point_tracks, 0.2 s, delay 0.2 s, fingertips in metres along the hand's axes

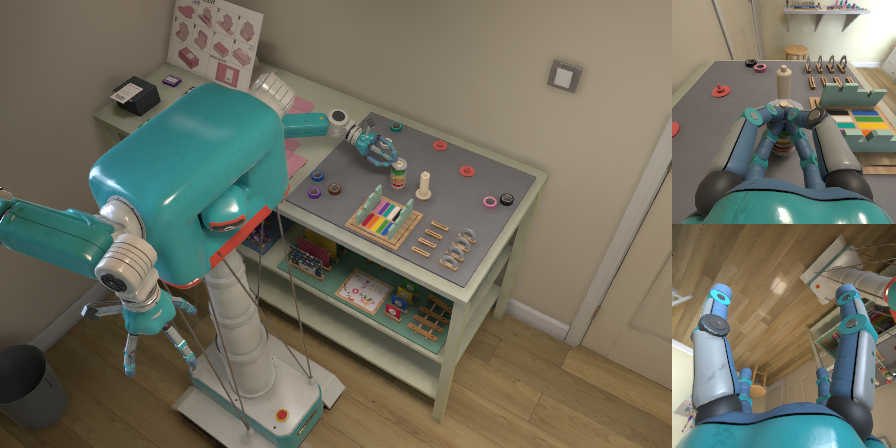R -302 200 1079, 3 66 75, 58 -63 52, 126, tips 0 -73 123, 72 0 123, 0 72 123, -72 0 123. L 176 -199 1929, 81 56 -18, -26 7 -96, 2, tips 0 8 123, 8 0 122, 0 -8 122, -8 0 122. Base. Camera 1443, -3 -66 -75
0: (142.5, 299.1, 0.989)
1: (129.1, 369.7, 1.041)
2: (190.5, 308.8, 1.117)
3 thumb: (0.000, -0.073, 0.123)
4 index: (0.072, 0.000, 0.123)
5 middle: (0.000, 0.072, 0.123)
6 ring: (-0.072, 0.000, 0.123)
10: (360.0, 138.0, 1.950)
11: (391.1, 158.6, 1.918)
12: (392.3, 158.7, 1.940)
13 thumb: (0.000, 0.008, 0.123)
14 index: (0.008, 0.000, 0.122)
15 middle: (0.000, -0.008, 0.122)
16 ring: (-0.008, 0.000, 0.122)
base: (0.000, 0.000, 0.000)

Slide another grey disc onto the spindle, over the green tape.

10: (359.4, 139.6, 1.958)
11: (390.4, 160.1, 1.926)
12: (391.6, 160.3, 1.947)
13 thumb: (0.000, 0.009, 0.123)
16 ring: (-0.008, 0.000, 0.123)
